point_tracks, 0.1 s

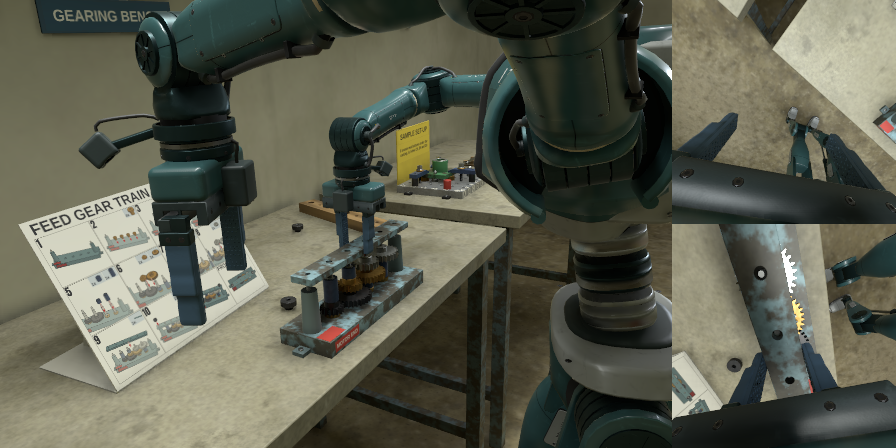R 38 39 1043, 6 95 30, 82 12 -56, 44. L -113 55 519, 6 95 30, 13 -31 94, 110. Base. Camera 492, -6 -95 -30
0: (351.7, 182.1, 1.007)
1: (341.1, 241.2, 1.061)
2: (369.4, 246.1, 1.025)
10: (197.9, 155.2, 0.483)
11: (236.1, 255.9, 0.580)
12: (189.0, 312.4, 0.458)
base: (0.000, 0.000, 0.000)

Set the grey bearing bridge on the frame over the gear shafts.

0: (351.7, 180.5, 1.006)
1: (343.1, 240.1, 1.057)
2: (367.1, 244.2, 1.027)
10: (198.5, 155.1, 0.482)
11: (236.5, 255.8, 0.580)
12: (189.5, 312.4, 0.457)
